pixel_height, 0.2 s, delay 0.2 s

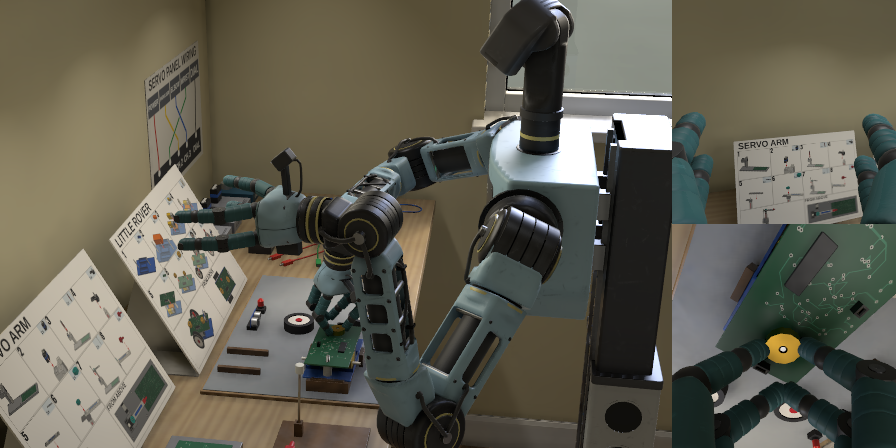R -2 900 1756, -8 98 17, -90 0 -44, 18, tips 18 -18 130, 19 17 131, -19 4 126, -19 -5 126. L -161 495 1276, -93 7 37, 37 -3 93, 112, tips 19 66 131, 19 -66 131, -19 -66 131, -19 66 131. Base. Camera 980, 0 37 93, 100 0 0

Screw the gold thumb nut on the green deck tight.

R334320080500525500485t501533480i500453464m500468473r500532474 L210211485 B500500500
